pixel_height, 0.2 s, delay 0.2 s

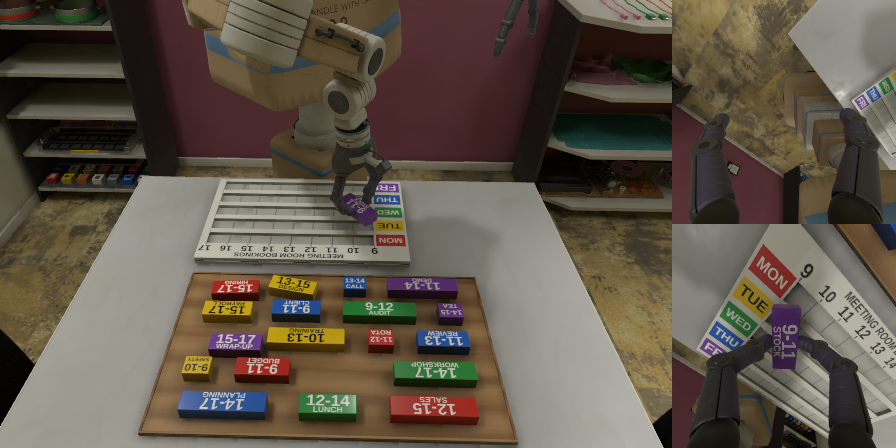R 44 588 790, 9 99 6, -78 11 -61, 24, tips 0 -19 145, 0 21 146. L 374 370 1068, 0 100 0, -67 0 -75, 126, tips 0 75 146, 0 -74 147. Base. Camera 661, 0 63 78, 100 0 0

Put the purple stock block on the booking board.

R354176069504424498485t500516493i500476490 L515039291 B500500500
